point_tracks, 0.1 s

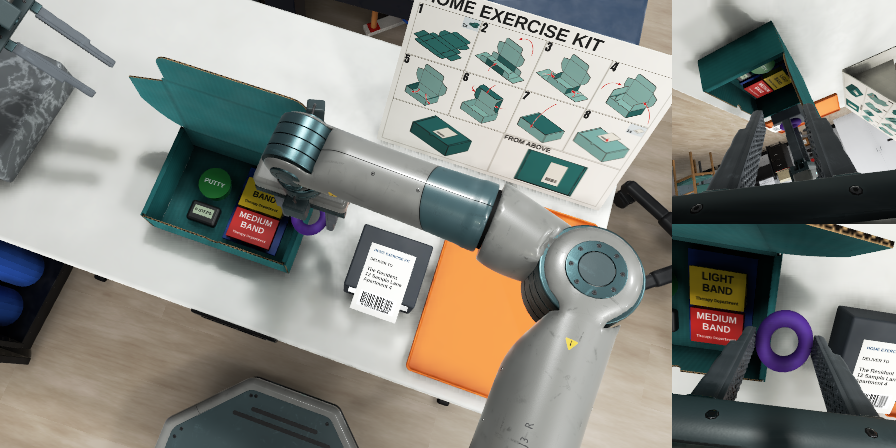R -41 -15 939, 1 28 96, 94 31 -10, 61. L -362 -225 897, 71 47 52, 54 -84 4, 42. Base. Camera 1767, 0 -27 -96
0: (304.9, 188.1, 0.824)
1: (284.9, 205.4, 0.943)
2: (333.3, 221.5, 0.935)
10: (16.8, 22.3, 0.835)
11: (106.8, 56.7, 0.898)
12: (84.0, 91.2, 0.896)
base: (0.000, 0.000, 0.000)

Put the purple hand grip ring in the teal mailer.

0: (259.4, 173.4, 0.830)
1: (247.6, 192.5, 0.949)
2: (289.8, 206.7, 0.943)
10: (14.7, 17.3, 0.833)
11: (106.1, 49.0, 0.893)
12: (85.2, 84.5, 0.885)
